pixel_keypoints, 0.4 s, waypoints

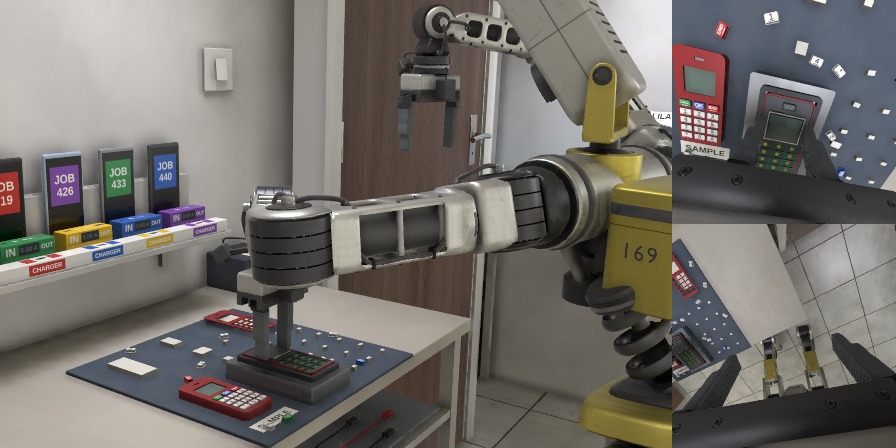R 166 -147 1374, -2 98 21, 73 -13 67, 110. L -93 181 1134, -2 98 20, 56 -16 82, 41. Base. Camera 466, 2 -98 -20

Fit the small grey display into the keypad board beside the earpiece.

R593277500 L436559500450667501423685498 B500500500
